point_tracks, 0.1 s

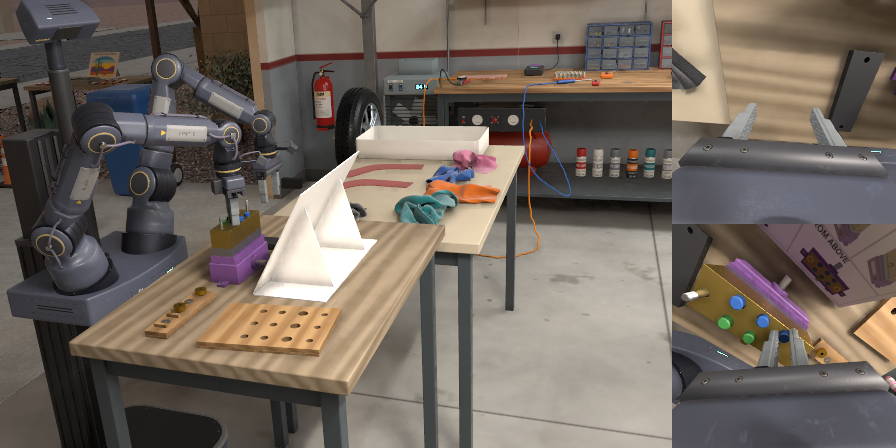R -261 -12 1808, 6 94 32, 42 27 -87, 14. L -201 -90 2164, 7 94 33, -34 33 -88, 74. Base. Camera 723, -6 -94 -33
0: (227.6, 173.1, 1.769)
1: (230.9, 216.7, 1.823)
2: (234.9, 220.2, 1.793)
10: (265.4, 155.5, 2.124)
11: (262.7, 198.3, 2.122)
12: (275.7, 189.3, 2.205)
base: (0.000, 0.000, 0.000)

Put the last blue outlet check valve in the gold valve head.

0: (227.8, 173.1, 1.769)
1: (230.3, 216.0, 1.829)
2: (235.8, 220.9, 1.788)
